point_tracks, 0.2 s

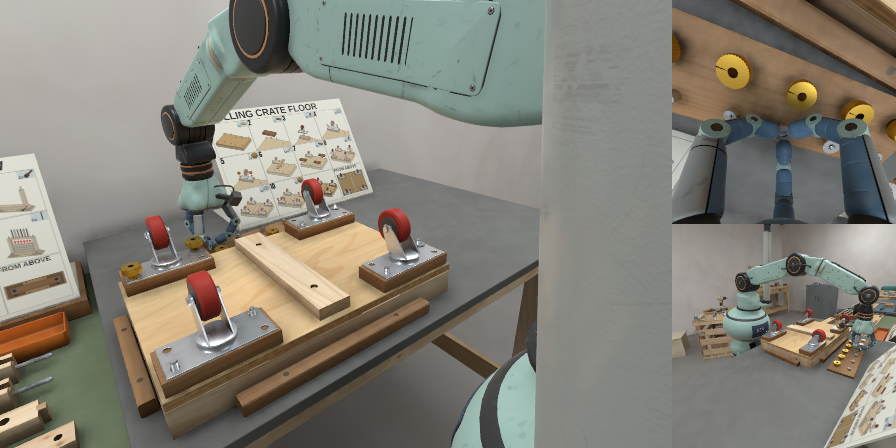R -261 44 793, 5 92 39, -86 24 -45, 14, tips 0 -15 132, 13 7 132, -14 8 132. Base. Camera 352, -5 -92 -39
0: (200.7, 189.9, 0.746)
1: (219.6, 241.9, 0.801)
2: (203.4, 246.1, 0.785)
3: (0.000, -0.015, 0.132)
4: (0.013, 0.007, 0.132)
5: (-0.014, 0.008, 0.132)
base: (0.000, 0.000, 0.000)

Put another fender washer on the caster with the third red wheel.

0: (200.1, 187.0, 0.744)
1: (218.3, 239.5, 0.798)
2: (203.7, 243.3, 0.784)
3: (0.000, -0.014, 0.132)
4: (0.011, 0.006, 0.131)
5: (-0.011, 0.007, 0.131)
